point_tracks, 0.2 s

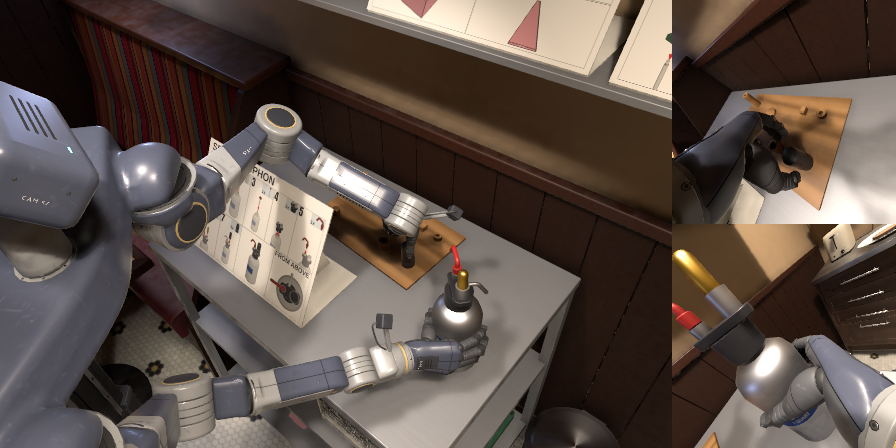R 241 197 1075, 52 -41 75, 85 29 -44, 90, tips 16 -10 123, 22 95 125, 5 95 126, -12 95 123, -27 90 109. L 168 43 1277, 11 69 71, 4 71 -70, 59, tips 15 -13 124, 23 -87 125, 6 -87 126, -10 -40 66, -22 -39 59. Base. Camera 1902, -11 -69 -71
0: (433.8, 359.3, 0.986)
1: (431.5, 312.8, 1.099)
2: (484.3, 333.3, 1.051)
3: (0.016, -0.010, 0.123)
4: (0.022, 0.095, 0.125)
5: (0.005, 0.095, 0.126)
6: (-0.012, 0.095, 0.123)
7: (-0.027, 0.090, 0.109)
10: (405.8, 204.5, 1.191)
11: (409.0, 253.9, 1.249)
12: (404.4, 229.1, 1.304)
13: (0.015, -0.013, 0.124)
14: (0.023, -0.087, 0.125)
15: (0.006, -0.087, 0.126)
16: (-0.010, -0.040, 0.066)
17: (-0.022, -0.039, 0.059)
base: (0.000, 0.000, 0.000)

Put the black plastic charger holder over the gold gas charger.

0: (433.3, 361.2, 0.991)
1: (433.9, 316.1, 1.102)
2: (479.4, 334.1, 1.062)
3: (0.012, 0.034, 0.125)
4: (0.021, 0.070, 0.125)
5: (0.005, 0.074, 0.124)
6: (-0.012, 0.087, 0.123)
7: (-0.027, 0.087, 0.110)
10: (406.0, 207.8, 1.199)
11: (408.7, 254.7, 1.261)
12: (404.9, 233.9, 1.308)
13: (0.015, -0.017, 0.124)
14: (0.023, -0.079, 0.125)
15: (0.006, -0.079, 0.125)
16: (-0.010, -0.040, 0.065)
17: (-0.021, -0.039, 0.059)
